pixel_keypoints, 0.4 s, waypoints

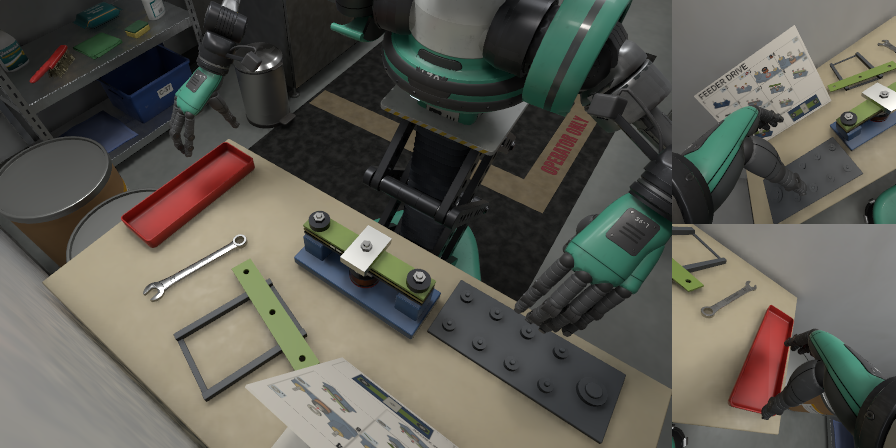R -259 -181 876, 4 60 80, -74 55 -38, 96, tips 15 -12 123, 21 106 124, 4 106 125, -13 107 122, -28 104 102. L 266 66 525, -11 49 86, 68 -59 43, 96, tips 15 12 123, 21 -106 124, 4 -106 125, -13 -107 122, -28 -104 102. Base. Camera 1542, -3 -60 -80

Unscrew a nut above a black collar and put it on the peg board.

R357294500 L614424645617472605572551614 B500500500
